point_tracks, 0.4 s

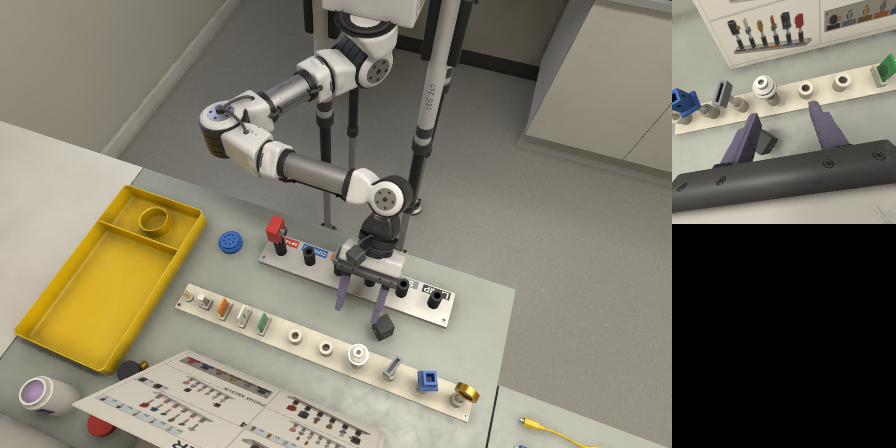R 40 158 820, -24 92 31, -93 -30 19, 58. Base. Camera 903, -1 -50 -86
0: (373.6, 250.0, 0.782)
1: (376.6, 315.6, 0.812)
2: (336.7, 301.1, 0.827)
base: (0.000, 0.000, 0.000)

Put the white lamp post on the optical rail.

0: (381.4, 272.1, 0.767)
1: (384.5, 338.7, 0.795)
2: (343.5, 323.9, 0.810)
